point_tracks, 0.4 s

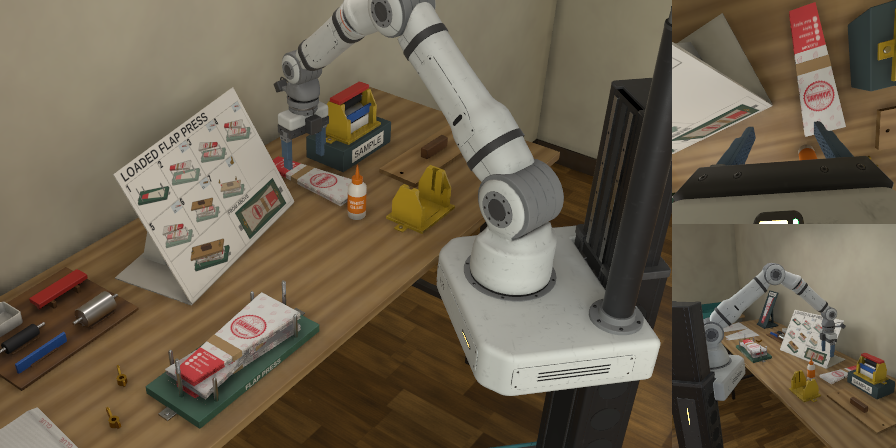R -72 -153 2028, 0 83 56, 74 -38 55, 84. Base. Camera 1943, 0 -82 -57
0: (302.2, 108.2, 1.960)
1: (285.7, 163.4, 1.999)
2: (320.5, 148.0, 2.056)
base: (0.000, 0.000, 0.000)

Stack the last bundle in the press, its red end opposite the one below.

0: (310.6, 105.4, 2.049)
1: (298.3, 160.0, 2.082)
2: (324.4, 142.1, 2.152)
